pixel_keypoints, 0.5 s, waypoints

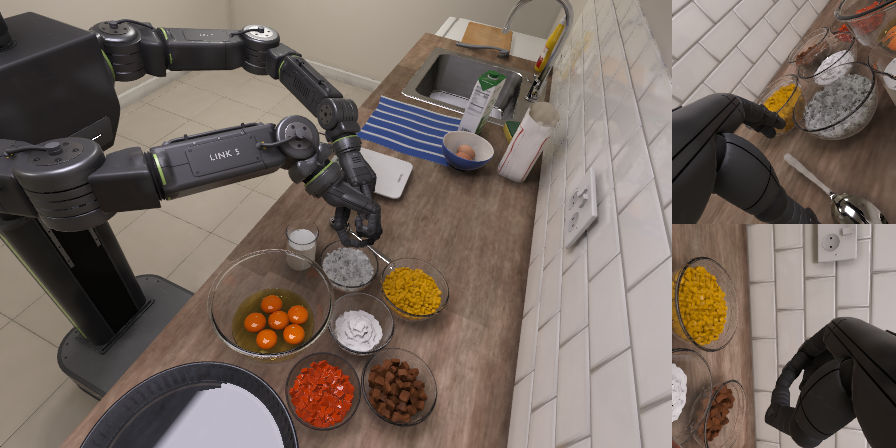R 42 42 615, 7 99 14, 99 -8 8, 0, tips 15 32 90, 16 42 91, 5 37 57, -9 35 51, -18 34 46. L 37 -41 834, -1 84 54, -48 -48 74, 81, tips 13 11 103, 20 -89 104, 6 -89 105, -8 -34 56, -18 -33 51. Camera 664, 10 -68 -73

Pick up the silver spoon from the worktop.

R520427500t500502500i500498499m500500500r500500500l501500499 L523409494502460501533494528t500499500i500500500m500500500r500500500l501500499
